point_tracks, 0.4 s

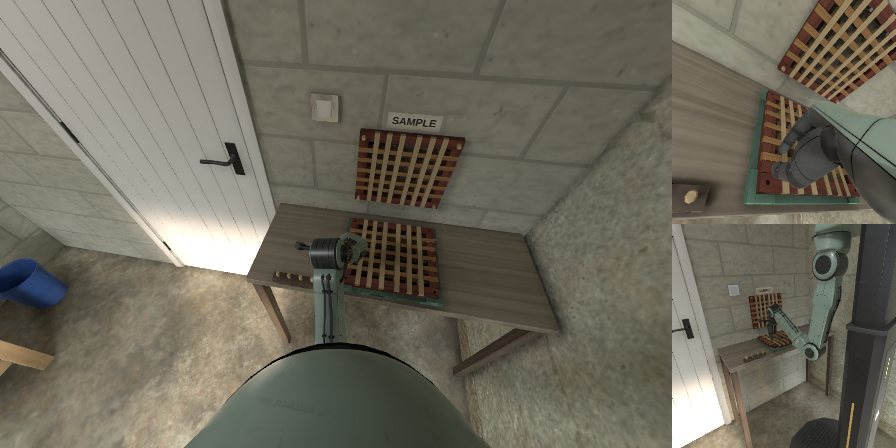R 34 122 821, 2 63 78, 52 -67 53, 8, tips 19 37 148, 21 75 150, 8 53 89, -14 48 80. Base. Head 1 49. Camera 796, 0 -66 -76
0: (346.0, 239.0, 0.728)
1: (343.3, 263.6, 0.813)
2: (347.5, 257.3, 0.828)
3: (0.019, 0.037, 0.148)
4: (0.021, 0.075, 0.150)
5: (0.008, 0.053, 0.089)
6: (-0.014, 0.048, 0.080)
base: (0.000, 0.000, 0.000)
head: (0.022, 0.856)

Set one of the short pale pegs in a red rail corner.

0: (321.4, 245.1, 0.719)
1: (322.4, 270.1, 0.803)
2: (323.2, 262.6, 0.820)
4: (0.020, 0.075, 0.150)
5: (0.008, 0.053, 0.090)
head: (0.022, 0.859)
